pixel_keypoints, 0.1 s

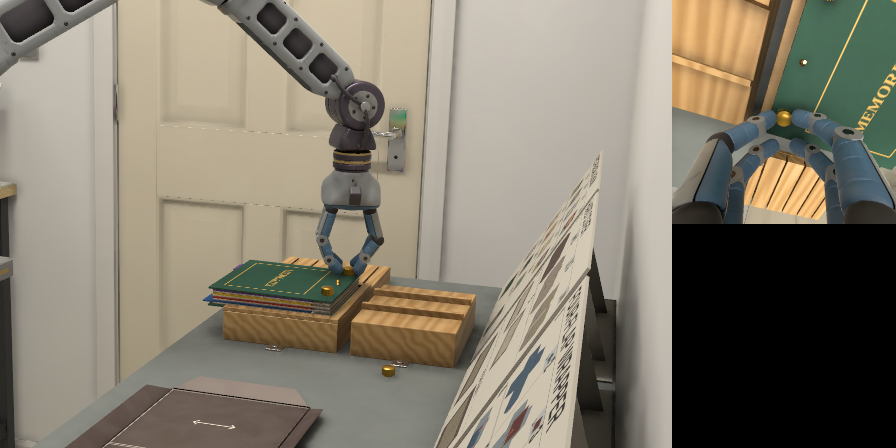R 18 61 1622, -4 98 21, -100 -2 -10, 15, tips 18 -15 147, 18 16 147, -18 13 147, -18 -13 147. Camera 1304, 4 -98 -21

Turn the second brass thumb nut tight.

R515445500518556499506555502t500507497i500491496m500492496r500508496
